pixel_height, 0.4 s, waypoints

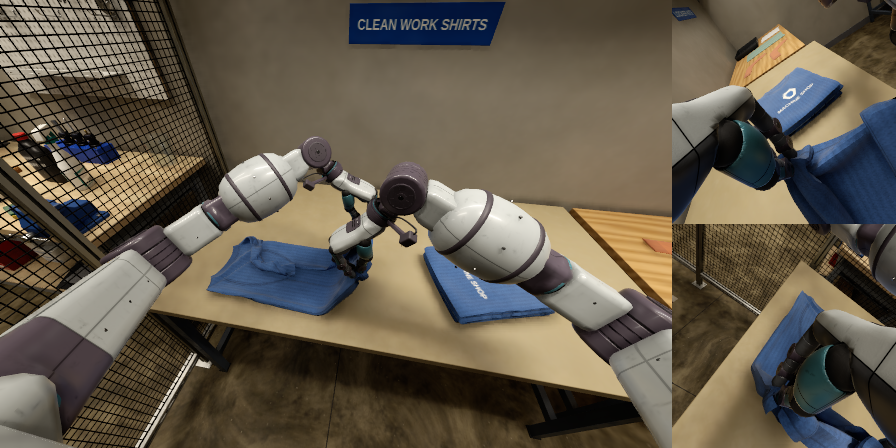R 46 468 346, 15 99 -3, -98 15 12, 0, tips 17 47 153, 30 63 154, 6 65 156. L 83 465 533, 15 99 -3, -98 15 13, 0, tips 21 -50 153, 33 -67 156, 6 -57 152. Base. Head 10 42. Camera 681, 0 67 74, 100 0 0

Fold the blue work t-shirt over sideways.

R336260237499500496500t508533486i498481491m501487494 L347212239499500496500t504468485i496524489m501505497 B500500500
